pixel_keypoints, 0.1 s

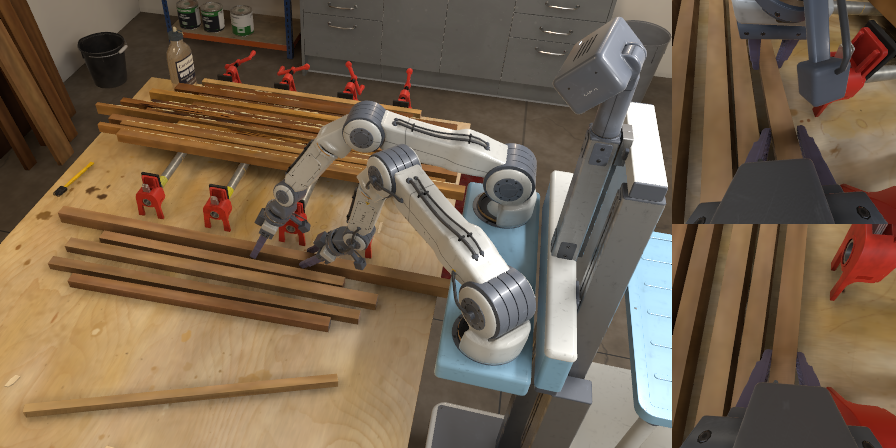R -217 67 1773, -42 61 67, 24 -64 73, 34. L -76 90 1742, -54 28 79, 39 -75 53, 38. Camera 1297, 0 -73 -69

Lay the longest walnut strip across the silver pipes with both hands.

R434483490416528497420520484 L493520489470532485467542496
